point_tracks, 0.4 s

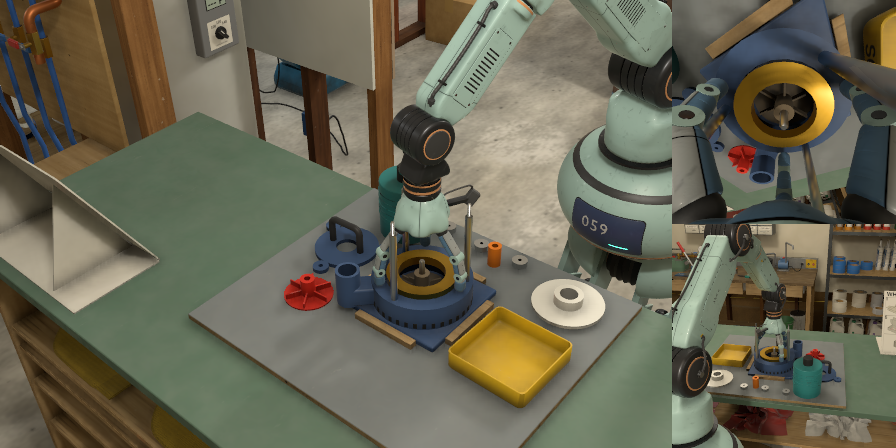R 143 71 1350, 6 81 58, -17 58 -80, 134, tips 0 -75 147, 65 38 147, -65 37 146. Camera 1802, -6 -81 -58
0: (420.8, 206.3, 1.280)
1: (424.3, 238.0, 1.411)
2: (416.2, 295.4, 1.289)
3: (0.000, -0.075, 0.147)
4: (0.065, 0.038, 0.147)
5: (-0.065, 0.037, 0.146)

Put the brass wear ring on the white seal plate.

0: (421.0, 210.1, 1.284)
1: (424.4, 241.7, 1.415)
2: (416.4, 298.7, 1.293)
3: (0.000, -0.071, 0.147)
4: (0.063, 0.036, 0.147)
5: (-0.062, 0.036, 0.146)
